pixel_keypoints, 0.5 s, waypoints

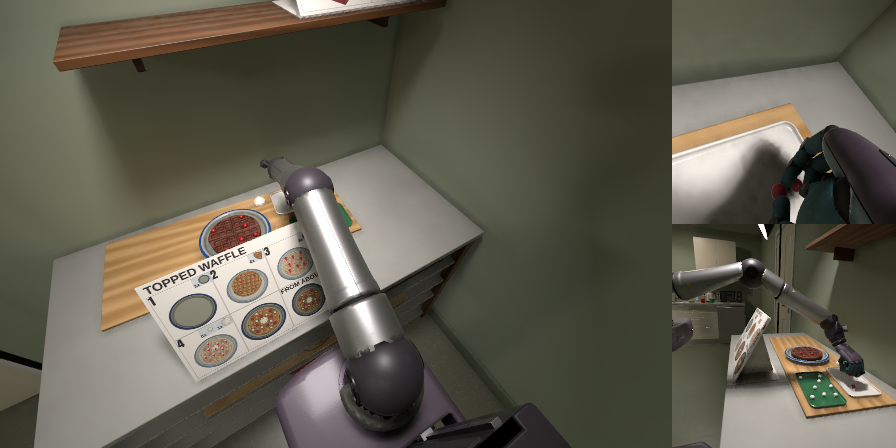R -130 -120 1100, 0 64 77, 55 -64 54, 3, tips 18 33 106, 18 58 108, 7 44 68, -10 40 61, -21 39 55. Base. Camera 807, 0 -65 -76

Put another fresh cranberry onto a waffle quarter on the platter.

R437426444442463452443462446t500502499i501498498m500500498r500501499l500502498 B500500500
